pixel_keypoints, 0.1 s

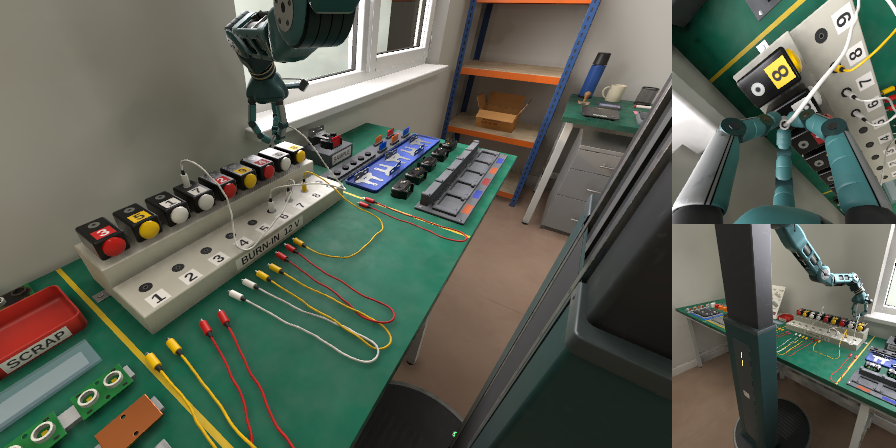R -164 -226 799, 0 82 58, -18 57 -80, 10, tips 0 -13 153, 12 7 152, -12 7 151. Base. Camera 442, 2 -82 -58

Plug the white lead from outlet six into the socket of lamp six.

R431299502439369497436374508t500504498i495497498m503499499 B500500500
